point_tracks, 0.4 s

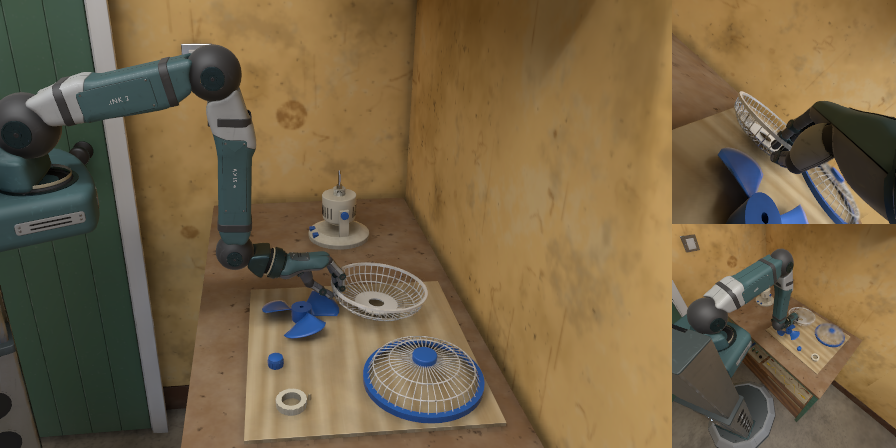R -6 146 1346, 50 75 43, 85 -51 -11, 1, tips 15 37 124, 23 53 125, 7 54 125. Base. Camera 777, 1 -90 -43
0: (303.3, 249.7, 1.294)
1: (328.1, 292.7, 1.347)
2: (336.5, 287.9, 1.345)
3: (0.015, 0.037, 0.124)
4: (0.023, 0.053, 0.125)
5: (0.007, 0.054, 0.125)
base: (0.000, 0.000, 0.000)

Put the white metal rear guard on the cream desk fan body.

0: (300.7, 209.3, 1.269)
1: (326.5, 254.1, 1.323)
2: (334.7, 249.1, 1.322)
3: (0.017, 0.050, 0.118)
4: (0.022, 0.046, 0.123)
5: (0.006, 0.047, 0.121)
